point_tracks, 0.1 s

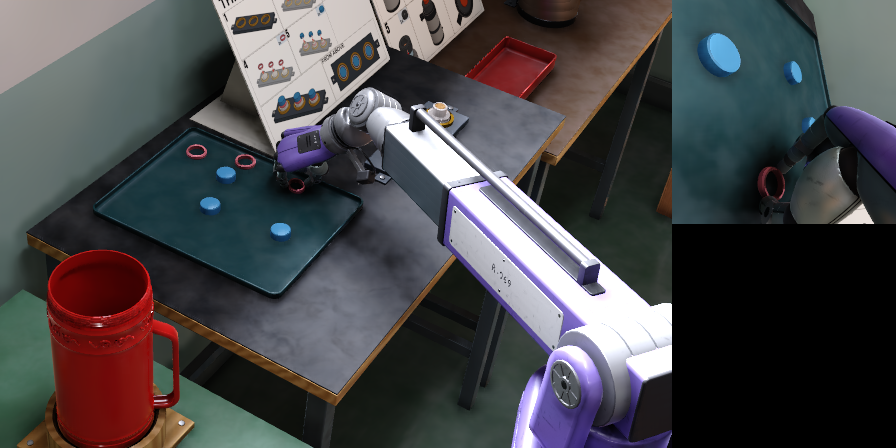R -71 -72 1916, -12 42 90, -99 3 -14, 11, tips 15 24 122, 15 65 122, 7 35 83, -8 31 76, -18 32 68. Base. Camera 1200, 10 -76 -64
0: (299.7, 147.0, 1.808)
1: (302.7, 180.8, 1.918)
2: (284.5, 181.2, 1.914)
3: (0.015, 0.024, 0.122)
4: (0.015, 0.065, 0.122)
5: (0.007, 0.035, 0.083)
6: (-0.008, 0.031, 0.076)
7: (-0.018, 0.032, 0.068)
base: (0.000, 0.000, 0.000)

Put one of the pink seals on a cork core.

0: (302.0, 138.7, 1.800)
1: (303.9, 173.1, 1.910)
2: (287.9, 173.4, 1.906)
3: (0.015, 0.027, 0.122)
4: (0.016, 0.063, 0.122)
6: (-0.009, 0.030, 0.074)
7: (-0.017, 0.032, 0.068)
